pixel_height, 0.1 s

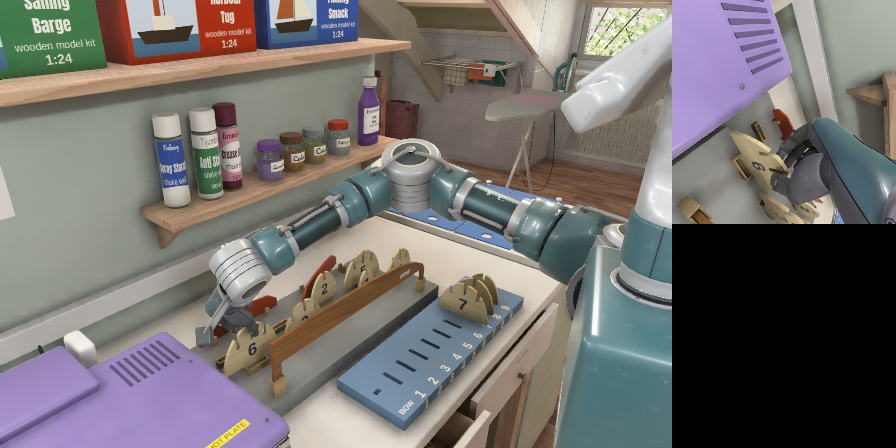R -165 560 744, 36 87 35, -84 13 53, 15, tips 15 31 124, 21 63 125, 4 61 125, -12 62 122, -28 62 109. Base. Camera 686, 0 42 91, 100 0 0

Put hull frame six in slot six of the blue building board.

R246335111500500500493t500503500i500497500m500495500r500495500l500496500 B500500500
